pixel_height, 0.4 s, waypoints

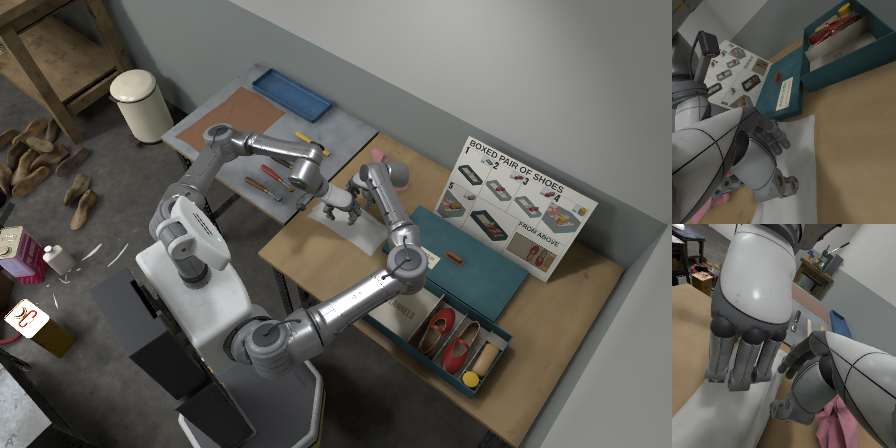R 17 1414 1008, -4 100 -4, -75 0 66, 42, tips 14 21 134, 25 79 135, 7 80 135, -11 81 131. L -44 1413 939, 1 100 5, -99 0 17, 43, tips 14 -21 134, 25 -80 135, 7 -80 135, -11 -80 131. Base. Camera 1493, -4 84 55, 100 4 0

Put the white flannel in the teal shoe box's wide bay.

R358210026500497499499t500500500i500501500m500500500r500500500 L343225026500507500500t500500500i500500500m500500500r500500500 B500500500
